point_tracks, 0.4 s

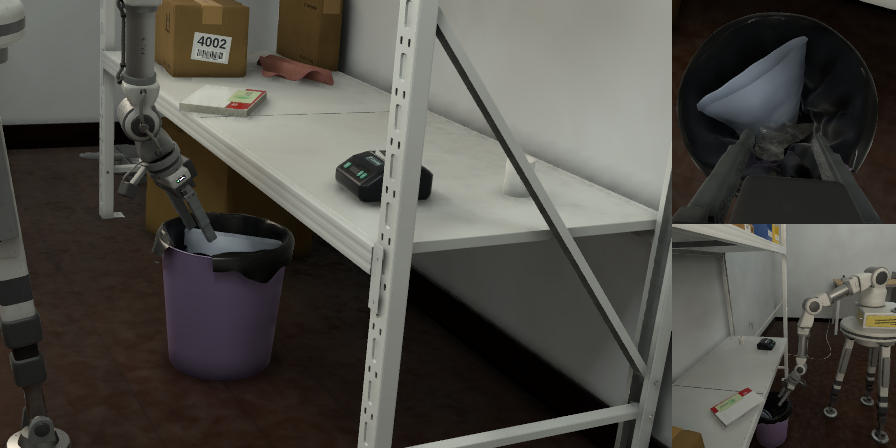R -243 8 1819, 33 75 57, 61 30 -74, 60. Camera 878, 8 -94 -32
0: (169.9, 175.1, 1.750)
1: (187.0, 220.8, 1.848)
2: (210.1, 234.3, 1.789)

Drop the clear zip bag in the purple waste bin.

0: (150.7, 135.4, 1.710)
1: (167.3, 183.0, 1.814)
2: (194.5, 198.0, 1.744)
